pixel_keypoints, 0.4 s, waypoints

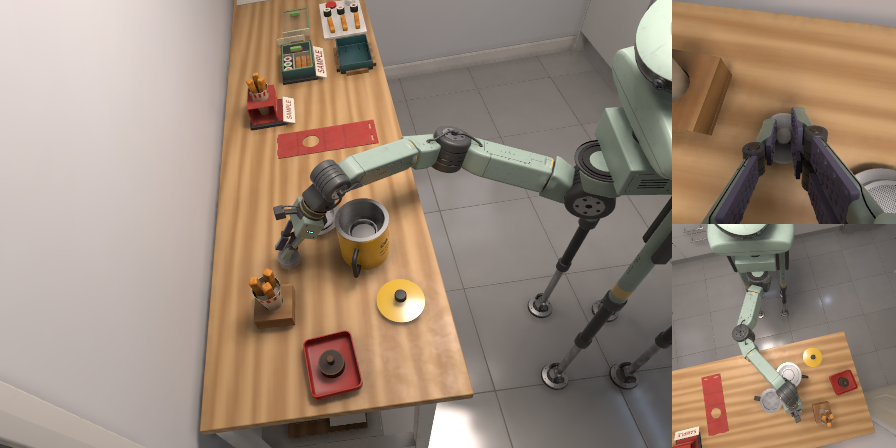R -124 64 1137, -46 64 62, -24 -76 61, 14. Base. Camera 976, -12 -60 -79

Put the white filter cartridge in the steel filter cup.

R472443417451501427450492420 B500500500
